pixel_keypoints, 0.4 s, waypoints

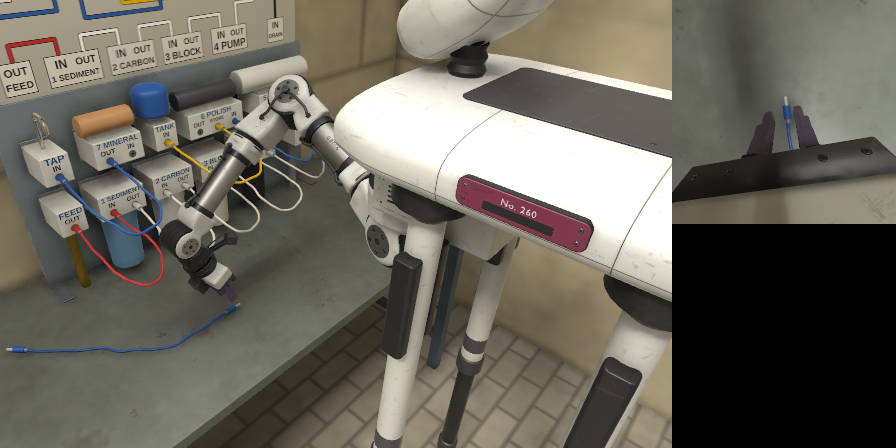R -258 163 1179, 24 59 77, 80 32 -50, 28. Base. Camera 855, 3 -83 -55

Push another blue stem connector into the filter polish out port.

R369573510384605509398616509 B500500500
